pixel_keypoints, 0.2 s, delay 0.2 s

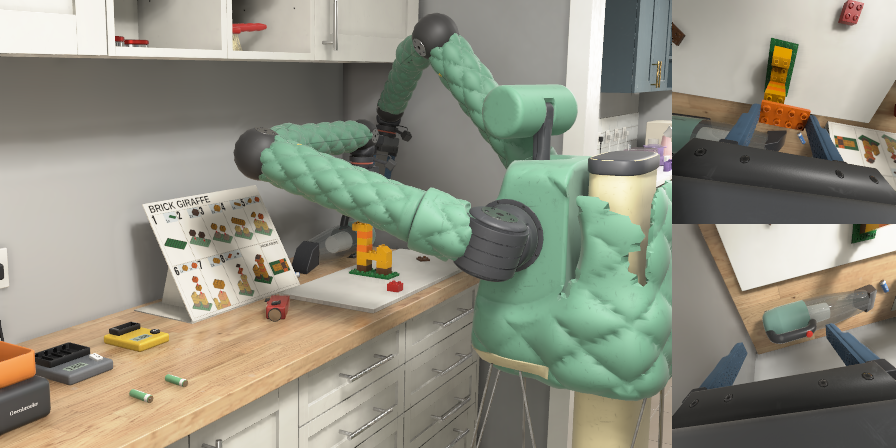R 133 -154 2643, -17 98 12, -52 1 -86, 110. L 69 -37 2349, -1 98 18, -58 14 -81, 63. Camera 576, 0 -98 -18

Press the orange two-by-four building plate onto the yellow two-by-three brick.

R548368500 L529420507521486508535482505
